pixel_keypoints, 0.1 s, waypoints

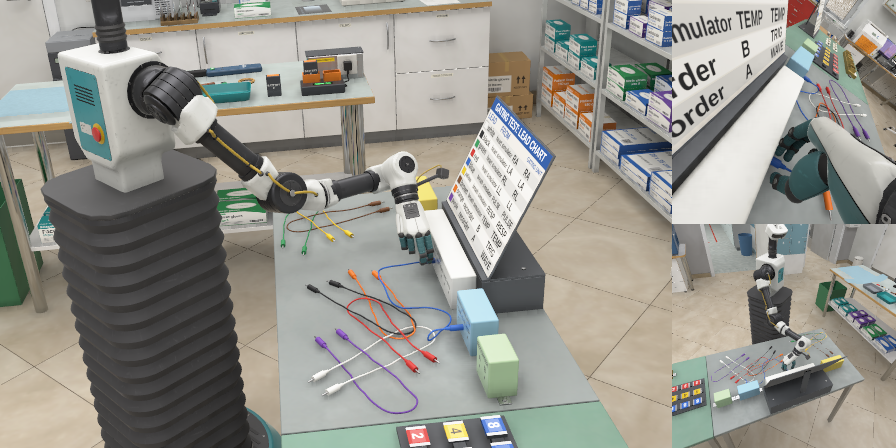R 215 78 1907, 17 88 44, 10 43 -90, 22, tips 15 28 124, 24 65 125, 6 66 125, -10 41 63, -22 40 57. Base. Camera 969, -6 -90 -44

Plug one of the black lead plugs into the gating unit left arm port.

R572472497574530499581543496t499500500i499501500m500499500r500500502l500500501 B500500500
